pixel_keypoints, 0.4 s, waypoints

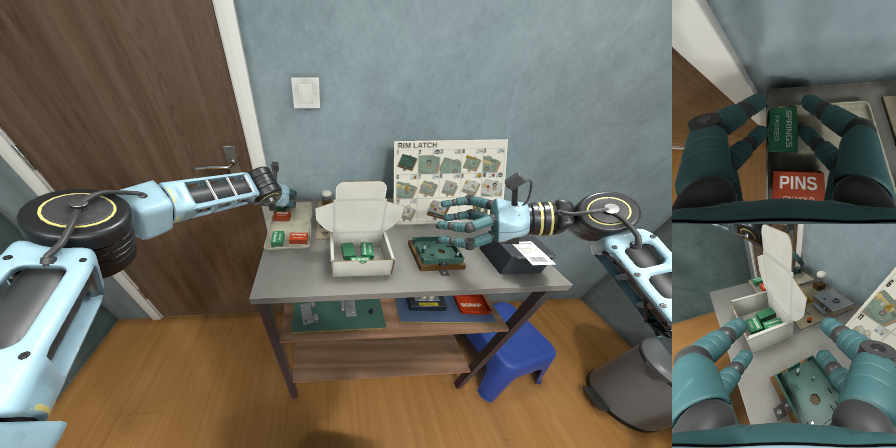R 236 -6 479, -84 2 54, 44 -55 71, 69, tips 19 -43 131, 19 42 131, -19 43 131, -19 -42 131. L -185 -81 753, -5 5 100, 100 6 5, 32, tips 19 24 131, 19 -24 131, -19 -24 131, -19 24 131. Base. Camera 429, 0 -79 -61

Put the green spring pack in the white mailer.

R680492500607513495611477504t500500500i500500500m500500500r500500500 L436453500449463499440462501t500491498i500512496m500513497r500487497
